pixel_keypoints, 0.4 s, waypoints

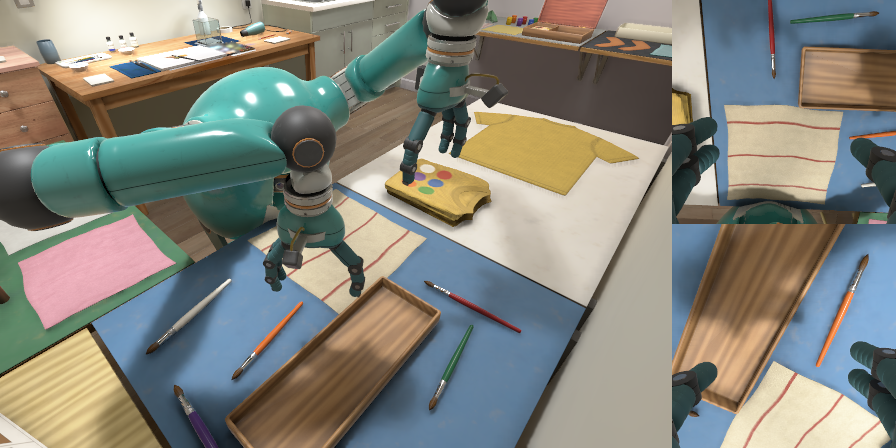R -31 89 554, 2 78 63, -98 -11 16, 102, tips 0 -61 146, 12 58 147, -12 58 147. L 149 -101 575, 1 78 63, -69 46 -56, 102, tips 0 61 146, 12 -59 147, -12 -59 147. Base. Camera 576, -1 -78 -63

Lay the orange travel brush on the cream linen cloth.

R465505520500603517441586516t500510499i500481494m500481494 L617334536586459546617423519t500489500i500518495m500518495 B500500500
